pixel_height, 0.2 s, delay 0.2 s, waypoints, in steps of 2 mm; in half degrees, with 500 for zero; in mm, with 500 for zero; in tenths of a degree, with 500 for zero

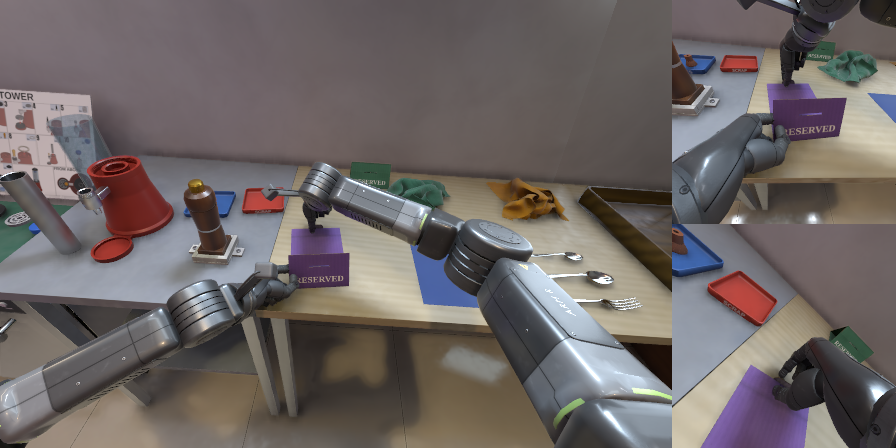R -40 480 559, -1 100 3, -10 -4 99, 5, tips 15 32 125, 16 61 125, 7 44 74, -10 40 66, -21 39 60. L -56 496 338, 64 76 10, 22 -6 -97, 0, tips 33 -79 94, 29 -109 121, 5 -40 64, -10 -37 58, -22 -37 54. Base. Camera 1280, 3 65 76, 100 -5 0

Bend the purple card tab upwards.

R315226398504500500499t500499500i500499500m499500501l500500499 L296301388496500500500t500499499i495504502m500500500r500500500l500499500 B500500500
